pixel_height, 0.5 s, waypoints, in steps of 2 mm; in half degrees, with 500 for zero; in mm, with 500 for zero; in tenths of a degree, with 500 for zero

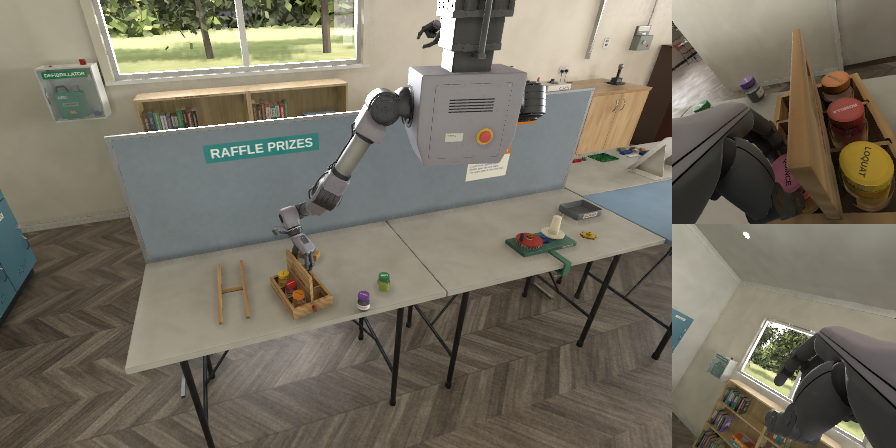R 366 156 1796, -70 61 38, -43 -78 46, 15, tips 15 25 124, 22 68 126, 5 43 74, -11 40 66, -27 38 59. L -166 954 1277, -13 98 -16, -78 0 62, 37, tips 15 -20 124, 23 -72 125, 5 -71 125, -12 -42 56, -28 -41 51. Base. Camera 1789, -1 50 86, 100 2 0

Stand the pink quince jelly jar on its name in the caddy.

R422040816500500500501t500500500i500500500m500500499r500500500l500500500 L300267417500500500502t500501500i500499500m500499500r500501500l500501501
